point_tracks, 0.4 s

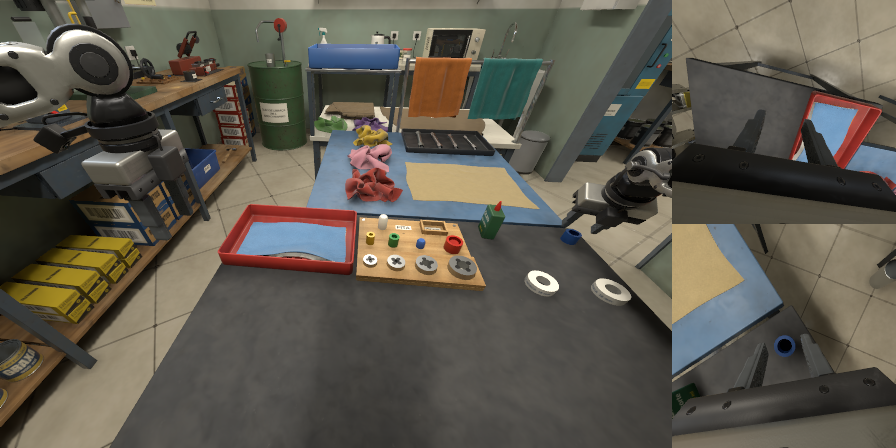R 584 2 605, 19 47 86, 90 27 -34, 46. L -253 -7 395, 1 78 63, 10 -63 77, 50. Base. Head 0 39. Camera 437, 0 -78 -63
0: (619.7, 195.7, 0.501)
1: (563.6, 220.3, 0.616)
2: (598.0, 227.9, 0.594)
10: (133.3, 143.2, 0.320)
11: (184.9, 205.5, 0.423)
12: (157.8, 233.4, 0.368)
base: (0.000, 0.000, 0.000)
head: (0.000, 0.682)

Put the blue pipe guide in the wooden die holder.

0: (618.6, 196.3, 0.502)
1: (562.8, 220.6, 0.617)
2: (597.0, 228.3, 0.595)
10: (133.4, 143.2, 0.320)
11: (185.0, 205.5, 0.423)
12: (157.9, 233.4, 0.368)
head: (0.002, 0.681)
